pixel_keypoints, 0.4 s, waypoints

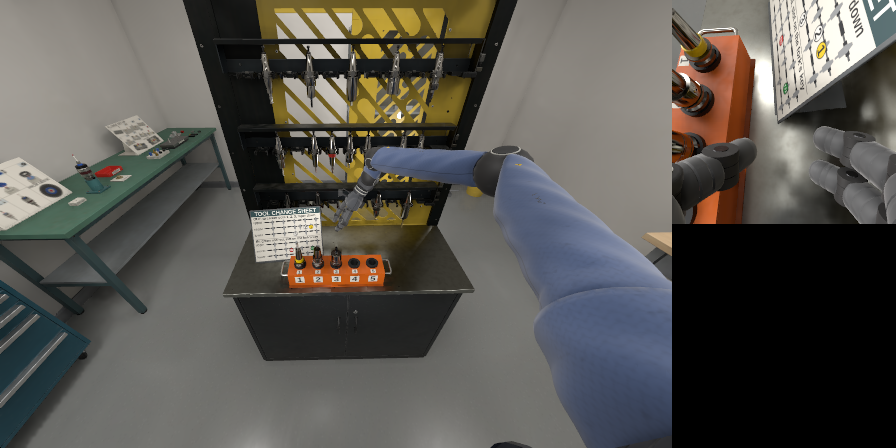R 12 -1 1056, -50 75 44, 1 -50 86, 45, tips 0 -34 176, 15 33 177, -15 33 177. Base. Camera 846, 0 -78 -62

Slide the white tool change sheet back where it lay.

R521482546501508536501501525t500500501i500499501m500500501 B500500500
